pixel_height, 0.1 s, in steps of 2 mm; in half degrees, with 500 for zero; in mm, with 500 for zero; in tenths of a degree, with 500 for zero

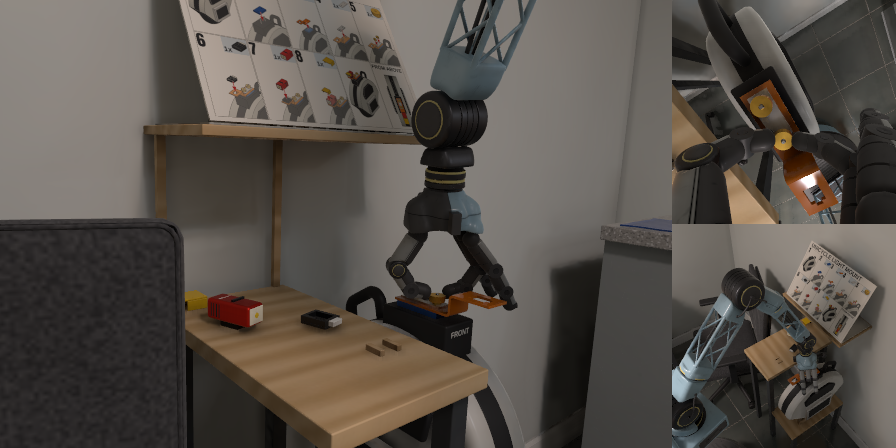R 168 231 791, 2 99 11, 99 -3 11, 18, tips 0 -22 157, 30 104 173, 0 19 159, -30 107 170. Base. Camera 1059, 1 15 99, 100 -3 0

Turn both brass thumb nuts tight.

R433288420500455500507t500497500i500508494m500504501r500496502 B500500500
